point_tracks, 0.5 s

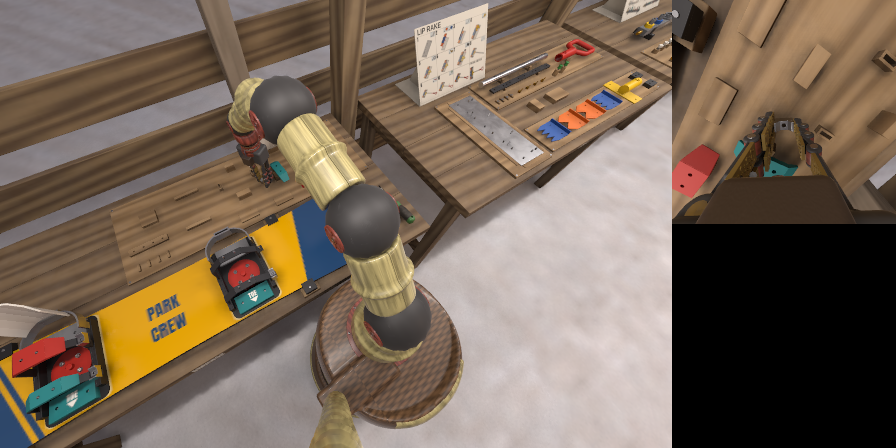R -282 -176 1045, 0 47 88, -92 -34 18, 29. Base. Camera 865, 0 -48 -88
0: (254.4, 156.7, 0.939)
1: (268.1, 179.9, 1.041)
2: (257.0, 175.9, 1.050)
base: (0.000, 0.000, 0.000)

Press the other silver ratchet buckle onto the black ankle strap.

0: (253.2, 152.8, 0.923)
1: (263.8, 175.6, 1.027)
2: (259.2, 173.9, 1.031)
